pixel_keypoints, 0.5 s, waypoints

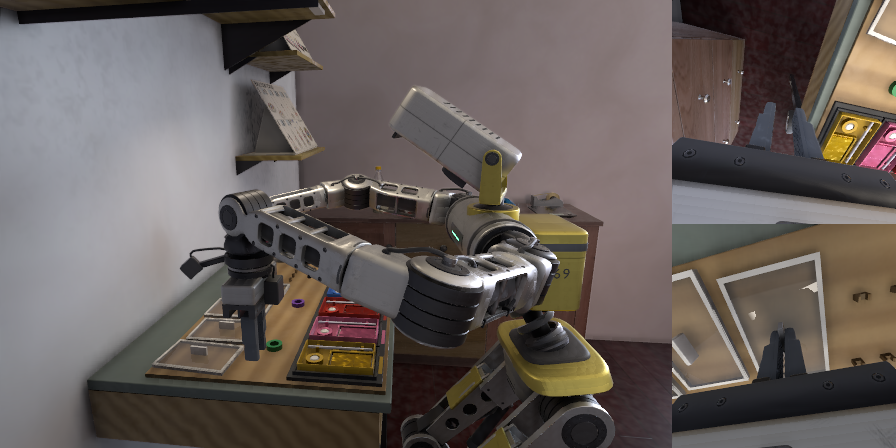R -213 170 1210, 2 97 23, 15 -23 96, 4. L -123 187 663, 2 97 24, 15 -24 96, 22. Base. Camera 479, -2 -97 -24

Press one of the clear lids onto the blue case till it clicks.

R430508488432572491434569484 B500500500
